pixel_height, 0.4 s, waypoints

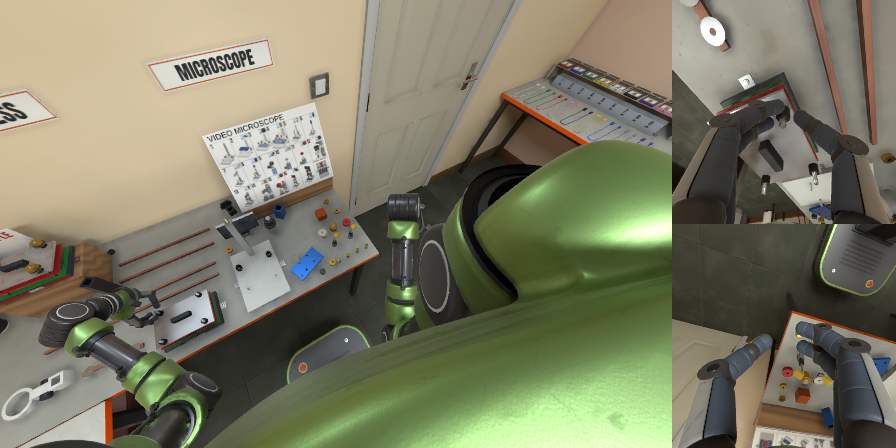R 218 692 392, 0 100 0, -63 0 -78, 26, tips 0 -22 145, 12 21 147, -12 21 146. L -605 785 139, 5 100 -2, 2 2 100, 15, tips 0 19 145, 12 -8 145, -12 -18 147. Base. Camera 879, 0 85 52, 100 0 0

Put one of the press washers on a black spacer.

R396231187t500500500i500501499m500500500 L147309120500500500505t500500501i500490502m500499500 B500500500
